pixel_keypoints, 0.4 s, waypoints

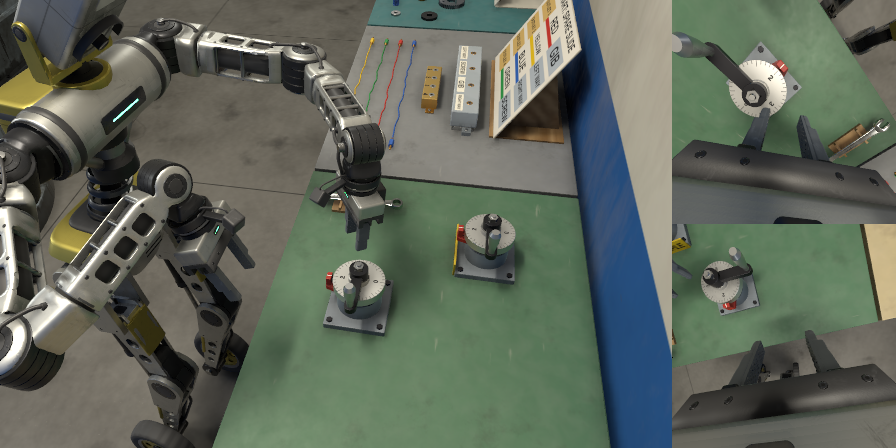R -156 87 922, 41 70 58, -23 70 -68, 58. L 38 21 1063, -3 73 69, -36 -65 67, 39. Base. Camera 1780, -4 -70 -71

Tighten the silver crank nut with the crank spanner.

R363502500 L522419548505486531529505543 B500500500
